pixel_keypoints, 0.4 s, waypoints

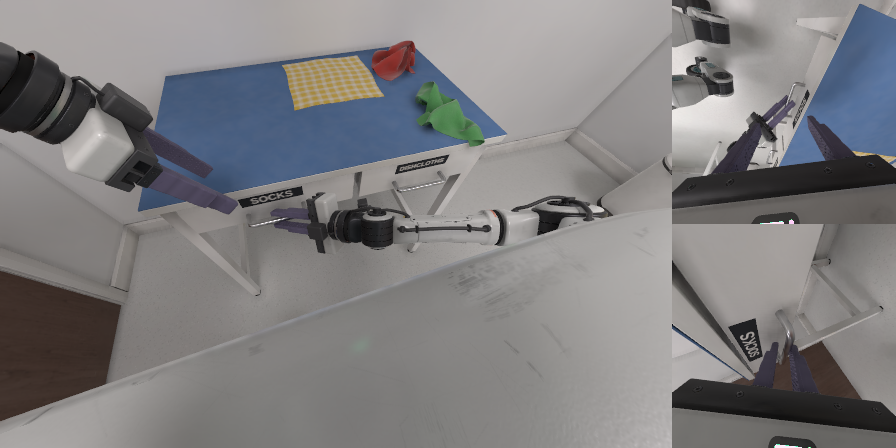R -142 -14 571, -86 -10 50, 16 89 44, 22. L -196 -61 367, 33 25 91, -63 -66 41, 86. Base. Head -19 58. Camera 1138, 0 -53 -85

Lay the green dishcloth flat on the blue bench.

R492502478448481477453507484 L290378500365416498391471503 B500500500
